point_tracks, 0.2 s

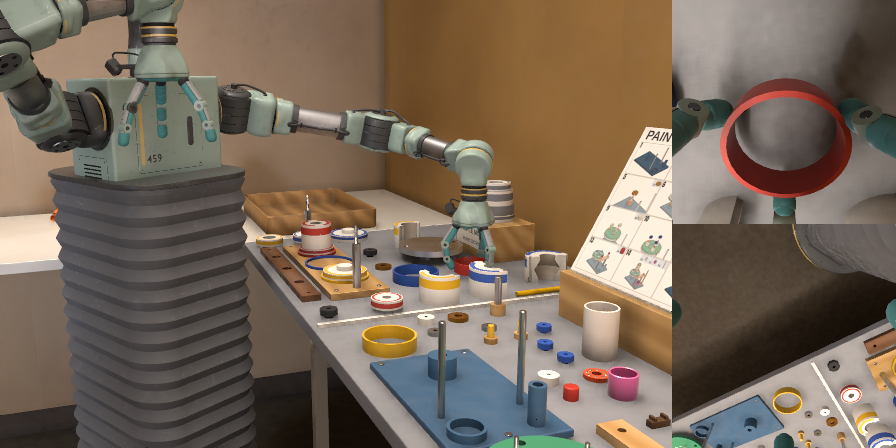R -292 -155 1235, 2 98 21, 67 -17 72, 142, tips 0 -82 147, 71 41 147, -71 41 147. L 314 91 1653, 2 98 21, 55 -18 81, 79, tips 0 49 147, 40 -23 147, -41 -23 147. Base. Camera 473, -2 -98 -21
0: (160.2, 61.7, 1.209)
1: (123.4, 137.1, 1.177)
2: (203.0, 129.6, 1.293)
3: (0.000, -0.082, 0.147)
4: (0.071, 0.041, 0.147)
5: (-0.071, 0.041, 0.147)
10: (472.5, 211.3, 1.628)
11: (479.8, 257.6, 1.694)
12: (462.8, 267.4, 1.613)
13: (0.000, 0.049, 0.147)
14: (0.040, -0.023, 0.147)
15: (-0.041, -0.023, 0.147)
base: (0.000, 0.000, 0.000)

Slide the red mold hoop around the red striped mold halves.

0: (160.0, 61.7, 1.209)
1: (123.4, 137.2, 1.177)
2: (203.0, 129.6, 1.293)
10: (461.5, 197.4, 1.634)
11: (469.4, 245.0, 1.690)
12: (451.2, 252.3, 1.627)
13: (0.000, 0.035, 0.145)
14: (0.023, -0.014, 0.143)
15: (-0.023, -0.013, 0.143)
